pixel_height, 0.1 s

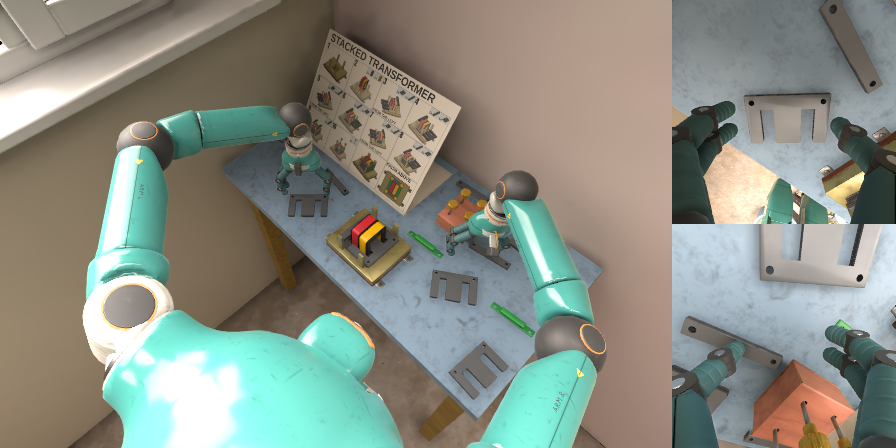R 269 884 484, -14 99 1, -98 -14 11, 76, tips 0 -47 146, 12 46 147, -12 46 147. L -127 863 664, -2 100 -1, 99 2 -13, 90, tips 0 54 146, 12 -53 147, -12 -53 147. Base. Camera 916, -5 84 54, 100 6 0

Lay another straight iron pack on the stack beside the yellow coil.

R472252029500500500499t500499500i500500500m500500500 L305188052500500500501t500500500i500500500m500500500 B500500500
